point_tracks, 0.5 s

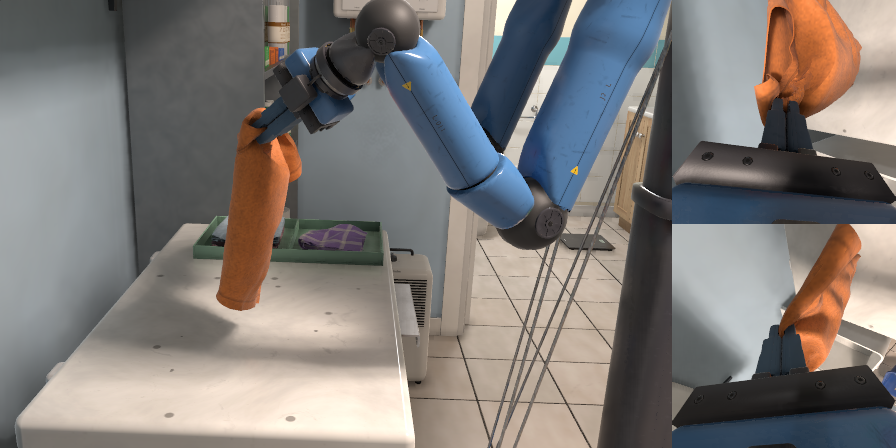R -89 -158 1081, -71 69 -15, 68 72 15, 6. L -95 -126 916, -69 44 57, 51 86 -4, 6. Base. Camera 502, 2 -96 -29
0: (332.3, 73.6, 1.099)
1: (273.3, 117.6, 1.079)
2: (284.5, 129.6, 1.083)
10: (325.5, 78.9, 0.848)
11: (269.4, 137.5, 0.916)
12: (259.5, 120.9, 0.917)
base: (0.000, 0.000, 0.000)

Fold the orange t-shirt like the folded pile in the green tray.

0: (337.1, 67.6, 1.084)
1: (274.4, 110.1, 1.077)
2: (284.3, 122.1, 1.082)
10: (323.6, 91.8, 0.837)
11: (269.4, 141.5, 0.917)
12: (258.3, 127.0, 0.912)
